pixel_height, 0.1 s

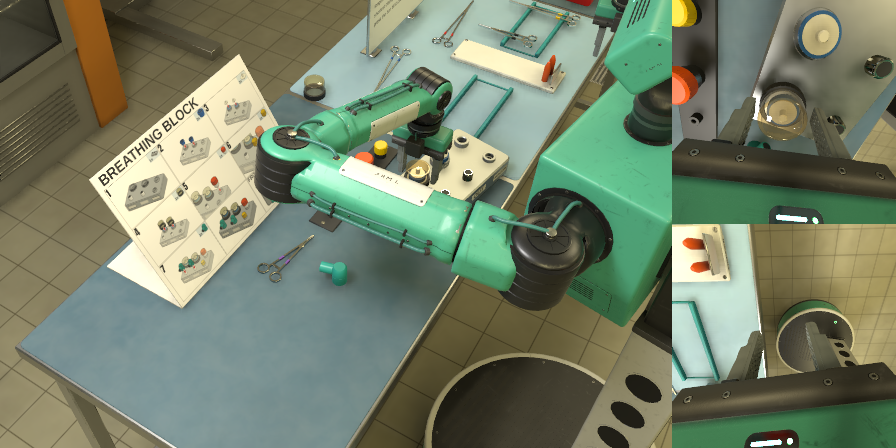R 602 976 1375, 0 100 0, 92 0 -39, 49. L 169 1081 1110, 0 100 0, 87 0 -49, 62. Base. Camera 1158, 0 75 67, 100 0 0

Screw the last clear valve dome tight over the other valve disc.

R601050185502496500527 L418161102500500500500 B500500500
